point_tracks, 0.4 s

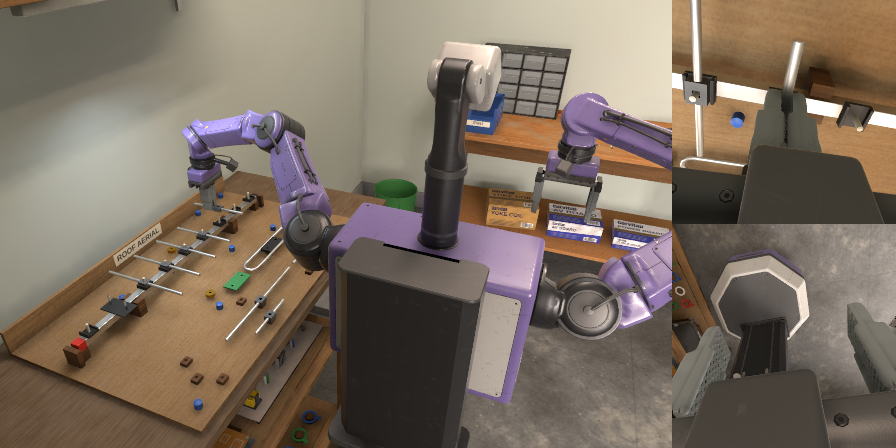R 479 -30 1117, 1 85 52, 92 20 -35, 94. L -366 -57 1520, 1 86 52, 38 -48 79, 6. Base. Camera 859, -1 -85 -52
0: (572.9, 157.1, 1.054)
1: (532.0, 203.8, 1.136)
2: (589.0, 214.2, 1.097)
10: (202.7, 165.6, 1.458)
11: (211.2, 201.4, 1.530)
12: (206.0, 205.5, 1.509)
base: (0.000, 0.000, 0.000)

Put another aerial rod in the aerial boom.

0: (573.1, 157.2, 1.054)
1: (532.2, 203.9, 1.136)
2: (589.3, 214.3, 1.097)
10: (202.3, 165.6, 1.460)
11: (210.2, 201.7, 1.531)
12: (206.1, 204.9, 1.515)
